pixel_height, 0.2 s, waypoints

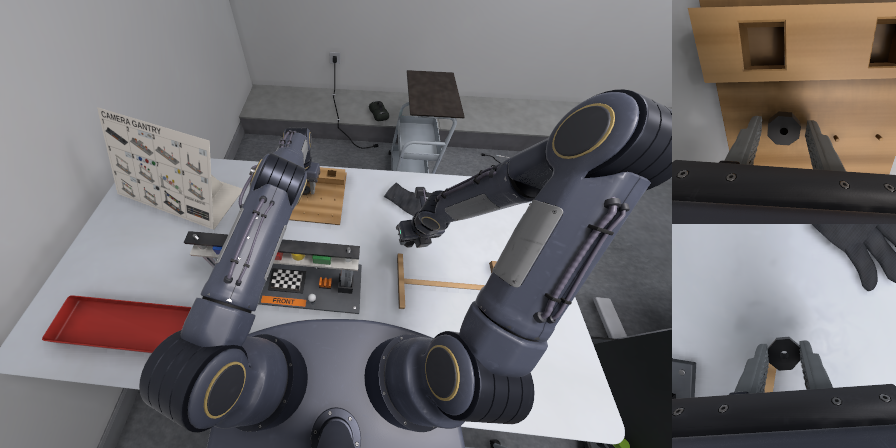R 219 707 384, -3 98 20, 99 0 15, 32. L -112 759 622, 0 100 0, 97 0 -23, 47. Base. Head 0 58. Camera 789, 0 85 53, 100 0 0

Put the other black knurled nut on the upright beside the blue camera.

R408239083500500500487 L304188030500500500473 B500500500 E500499
